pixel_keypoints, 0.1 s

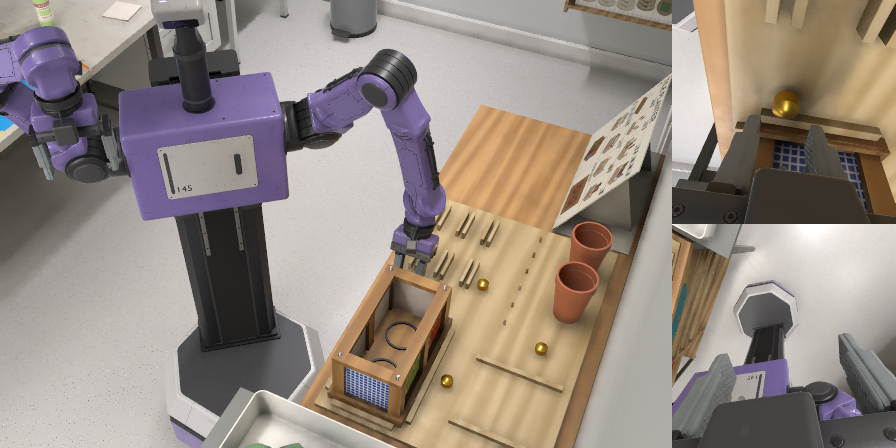R -420 -98 1296, 2 70 72, -98 16 -13, 94. L 164 127 1807, -14 87 46, 89 32 -32, 42. Base. Camera 1454, -1 -70 -72

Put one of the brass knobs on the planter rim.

R228323500 L579515502582590502558576502 B500500500
